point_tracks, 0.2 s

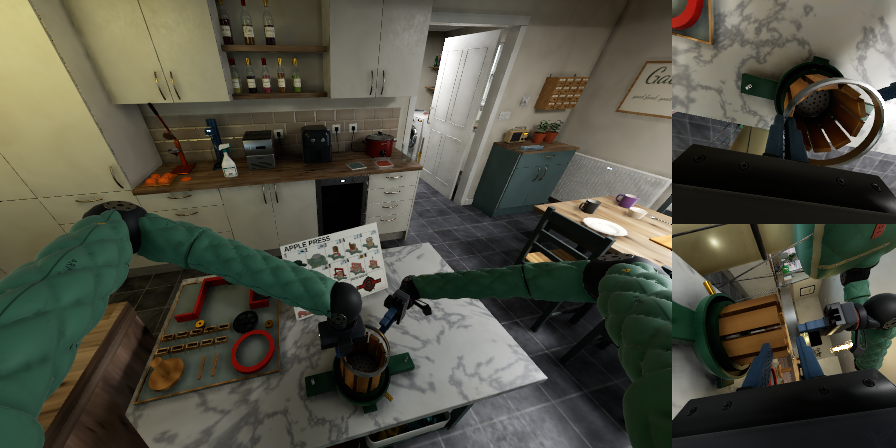R 148 321 722, -66 42 -62, 0 -83 -56, 34. L 12 348 626, 0 83 56, 98 -12 18, 4. Base. Camera 824, 0 -83 -56
0: (400.6, 301.2, 0.797)
1: (381.2, 330.4, 0.737)
2: (383.2, 320.4, 0.707)
10: (340.1, 325.4, 0.559)
11: (343.9, 350.0, 0.629)
12: (335.2, 352.0, 0.624)
base: (0.000, 0.000, 0.000)

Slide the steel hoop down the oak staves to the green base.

0: (400.6, 301.3, 0.797)
1: (381.3, 330.4, 0.738)
2: (383.3, 320.4, 0.707)
10: (338.7, 327.5, 0.561)
11: (343.3, 351.2, 0.632)
12: (336.2, 353.0, 0.628)
